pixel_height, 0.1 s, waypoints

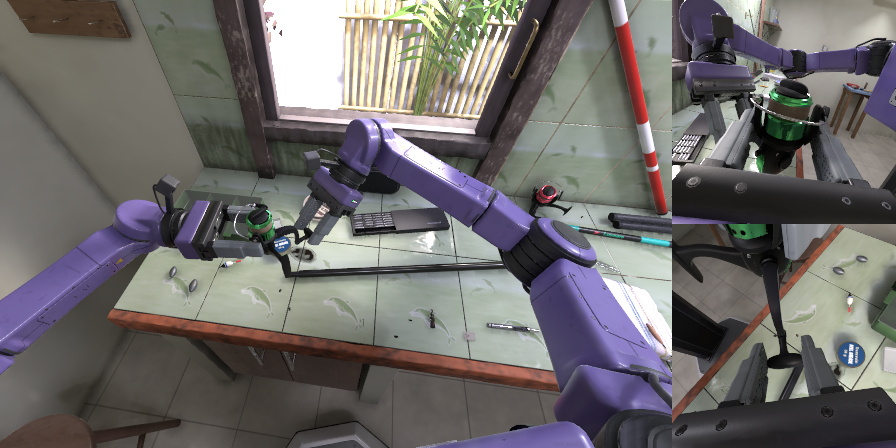R -55 473 372, -55 72 -43, -62 -1 78, 38. L -129 403 314, 100 0 -6, -6 -2 -100, 62. Base. Head -9 50. Camera 657, 0 77 64, 100 0 0

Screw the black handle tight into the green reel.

R320236214499499500491 L259231255501500500490 B500500500 E501500
